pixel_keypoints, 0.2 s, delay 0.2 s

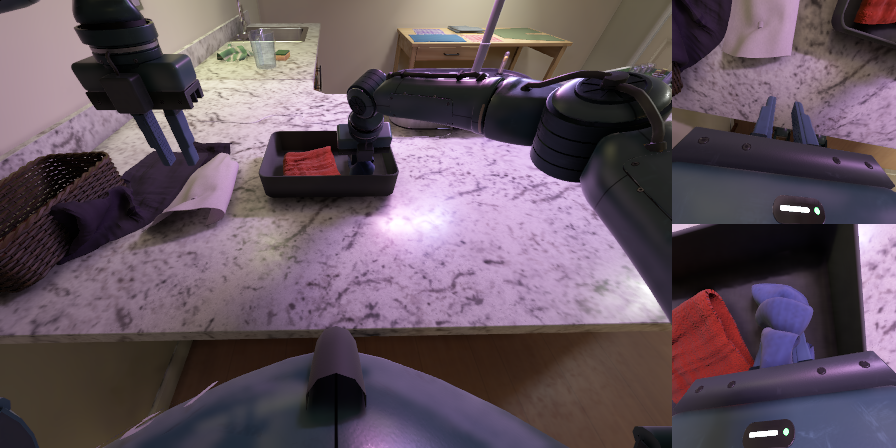R 60 -146 637, 1 37 93, 100 -5 1, 17. L -227 -99 371, 0 70 71, 100 -2 2, 23. Base. Head 0 46. Camera 1287, 0 -70 -72

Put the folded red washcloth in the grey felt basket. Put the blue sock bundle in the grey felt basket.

R527360499507412499538410500 L297253501 B500500500
